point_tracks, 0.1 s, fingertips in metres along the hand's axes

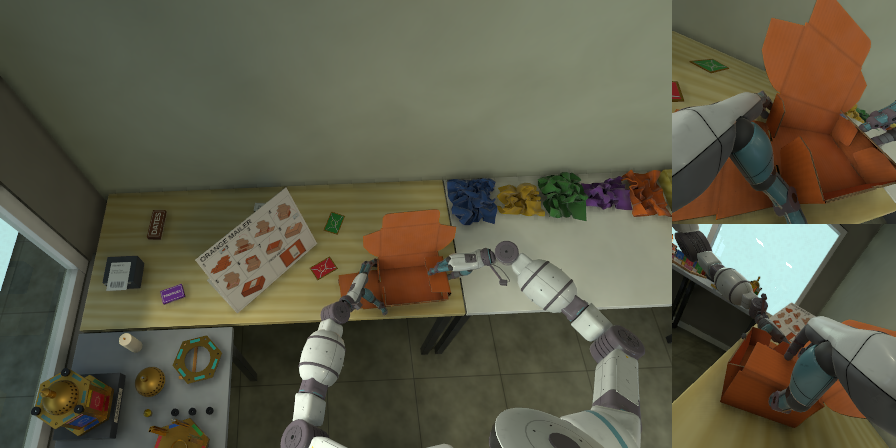R 393 189 1807, -51 42 75, -86 -24 -45, 45, tips 21 13 153, 21 102 155, 9 56 80. L 187 243 1862, 86 14 48, 11 88 -46, 119, tips 20 42 131, 29 -161 129, 6 -155 137. Base. Camera 2578, -1 -47 -88
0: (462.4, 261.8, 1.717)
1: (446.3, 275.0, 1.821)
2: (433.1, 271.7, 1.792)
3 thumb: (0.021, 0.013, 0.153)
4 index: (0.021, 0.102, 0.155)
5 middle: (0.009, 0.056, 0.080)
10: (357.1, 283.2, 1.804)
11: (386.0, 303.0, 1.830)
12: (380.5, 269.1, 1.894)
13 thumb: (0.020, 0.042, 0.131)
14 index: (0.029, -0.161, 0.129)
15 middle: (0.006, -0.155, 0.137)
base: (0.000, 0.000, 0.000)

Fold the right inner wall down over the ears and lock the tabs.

0: (462.1, 262.3, 1.720)
1: (444.6, 275.1, 1.821)
2: (434.5, 272.6, 1.799)
3 thumb: (0.021, 0.018, 0.153)
4 index: (0.022, 0.093, 0.154)
10: (357.3, 282.8, 1.803)
11: (386.3, 302.6, 1.829)
12: (380.6, 268.8, 1.893)
13 thumb: (0.022, 0.038, 0.136)
14 index: (0.030, -0.160, 0.130)
15 middle: (0.006, -0.152, 0.139)
